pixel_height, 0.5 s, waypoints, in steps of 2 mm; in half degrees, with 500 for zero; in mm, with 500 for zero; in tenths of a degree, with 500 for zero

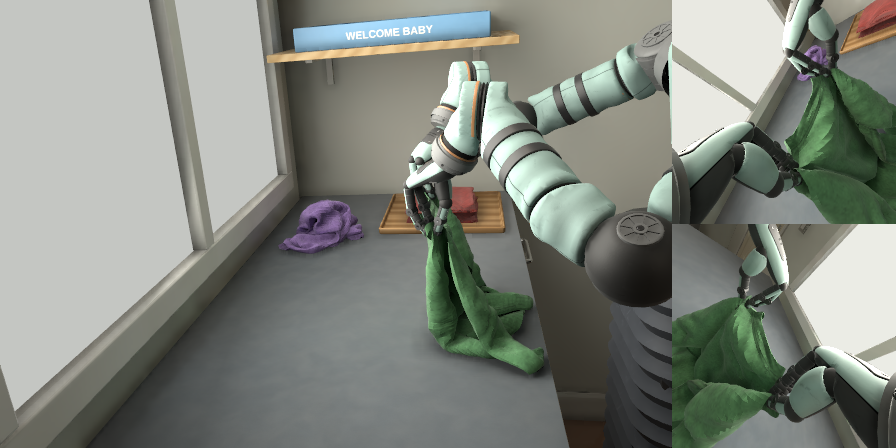R 138 303 1006, 0 100 -1, -90 0 -44, 0, tips 12 27 104, 17 37 103, 6 38 104. L 113 307 851, 0 100 0, 78 -1 -62, 0, tips 13 -26 104, 18 -38 104, 5 -39 105. Base. Camera 1290, -3 32 95, 100 9 0

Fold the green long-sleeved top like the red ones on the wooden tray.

R406219470500502501500t502520493i499489494m499495497 L401255468500497501499t503478492i497512494m499507496
